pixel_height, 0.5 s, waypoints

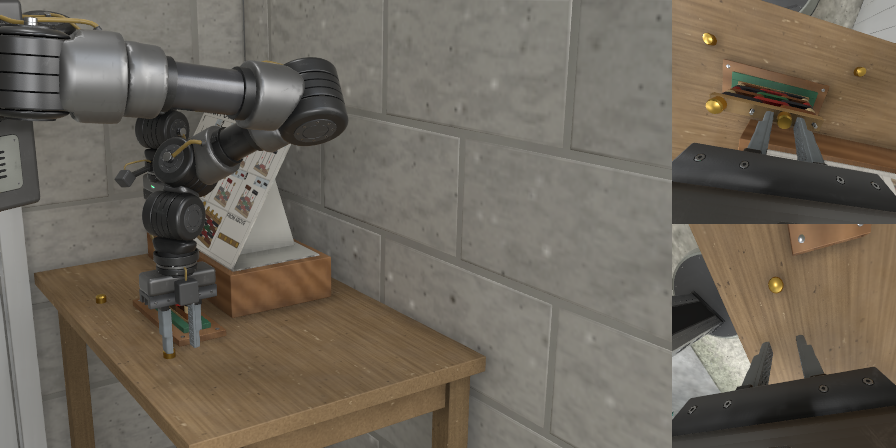R -250 534 1245, 0 100 0, 84 0 54, 34. L -312 440 1494, 0 100 0, -54 0 84, 30. Camera 589, 0 26 96, 100 1 0

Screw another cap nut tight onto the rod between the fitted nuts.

R180341055 L168241148500627500479
